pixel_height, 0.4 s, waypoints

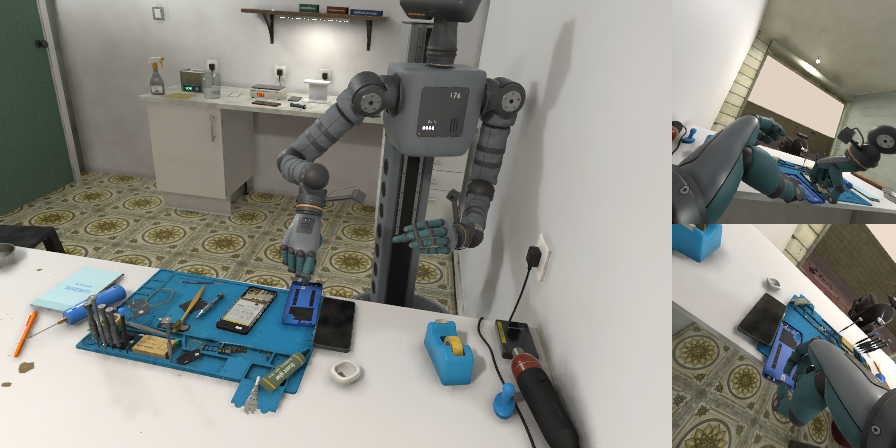R -32 537 836, 0 100 0, -18 0 -98, 7, tips 17 32 107, 18 63 108, 6 44 74, -10 41 65, -22 40 58. L 171 442 875, -97 14 -20, -8 60 80, 84, tips 15 2 125, 21 -96 125, 4 -96 125, -12 -97 122, -28 -97 106. Camera 558, 2 43 90, 100 -5 0

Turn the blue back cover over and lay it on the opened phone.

R308271037500500500501t500500500i500500500m500500500r500500500l501499502 L403235116500500500499t500500500i500500500m500500500r500500500
